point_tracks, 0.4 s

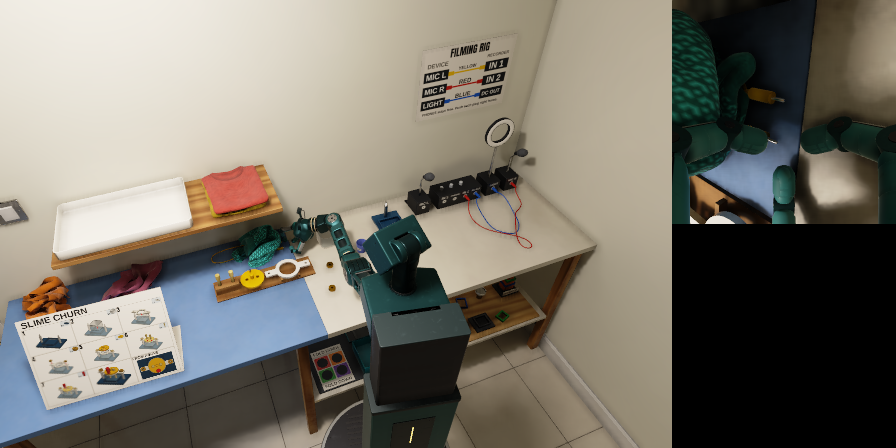R -197 84 1950, -58 54 61, 80 51 31, 30, tips 0 -23 136, 20 12 136, -20 11 136. Base. Camera 2196, -2 -73 -68
0: (303.5, 227.9, 1.877)
1: (283.1, 240.1, 1.943)
2: (292.9, 246.0, 1.958)
3: (0.000, -0.023, 0.136)
4: (0.020, 0.012, 0.136)
5: (-0.020, 0.011, 0.136)
base: (0.000, 0.000, 0.000)

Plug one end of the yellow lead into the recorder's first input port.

0: (303.3, 228.5, 1.880)
1: (282.9, 240.6, 1.946)
2: (292.7, 246.5, 1.962)
